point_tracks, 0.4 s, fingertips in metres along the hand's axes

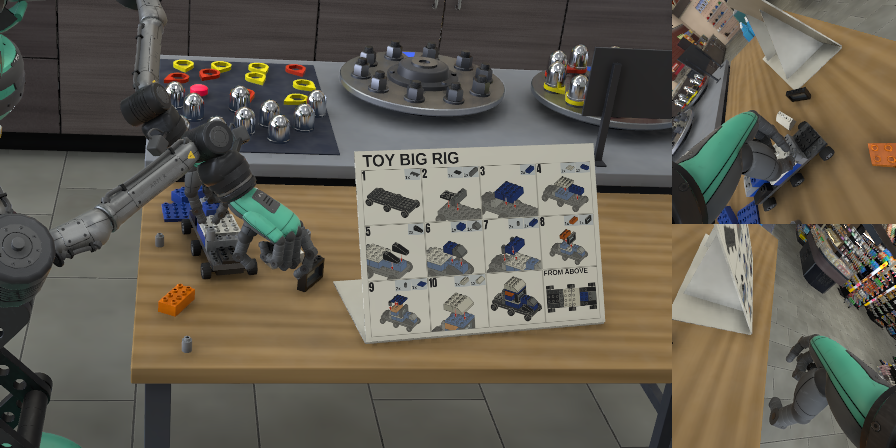R -91 69 1652, -8 89 46, 97 17 -17, 39, tips 15 10 115, 15 84 116, 6 43 74, -10 41 66, -21 39 59. L -215 -13 1893, -8 88 47, -99 0 -15, 0, tips 15 -36 125, 16 -59 125, 7 -44 74, -10 -40 66, -22 -39 59. Base. Camera 969, 8 -89 -46
0: (277.2, 196.9, 1.597)
1: (253.8, 266.4, 1.657)
2: (292.2, 273.5, 1.647)
3 thumb: (0.015, 0.010, 0.115)
4 index: (0.015, 0.084, 0.116)
5 middle: (0.006, 0.043, 0.074)
6 ring: (-0.010, 0.041, 0.066)
7 little: (-0.021, 0.039, 0.059)
10: (209.4, 150.7, 1.837)
11: (201.9, 215.2, 1.892)
12: (213.8, 215.2, 1.895)
13 thumb: (0.015, -0.036, 0.125)
14 index: (0.016, -0.059, 0.125)
15 middle: (0.007, -0.044, 0.074)
16 ring: (-0.010, -0.040, 0.066)
17 little: (-0.022, -0.039, 0.059)
base: (0.000, 0.000, 0.000)

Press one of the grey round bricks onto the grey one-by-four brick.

4 index: (0.015, 0.084, 0.117)
5 middle: (0.006, 0.043, 0.075)
6 ring: (-0.010, 0.041, 0.065)
7 little: (-0.021, 0.039, 0.058)
10: (207.4, 148.4, 1.835)
11: (200.9, 214.0, 1.888)
12: (212.7, 212.9, 1.894)
13 thumb: (0.015, -0.043, 0.125)
14 index: (0.017, -0.053, 0.125)
17 little: (-0.021, -0.039, 0.060)
